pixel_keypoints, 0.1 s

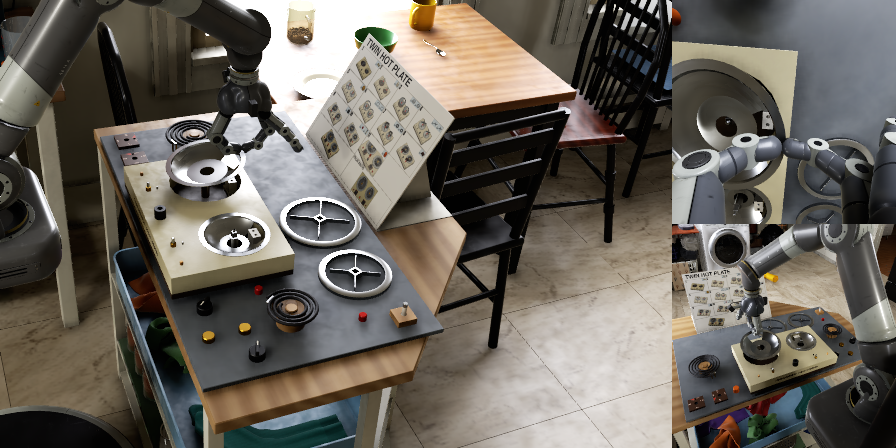R -203 -159 1963, -8 80 59, 91 -19 38, 0, tips 0 -15 158, 30 117 164, 0 8 159, -30 118 162. Base. Camera 2050, 8 -80 -59

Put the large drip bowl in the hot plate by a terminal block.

R407323501402396501410394501t500503497i500503497m500498500r500500500
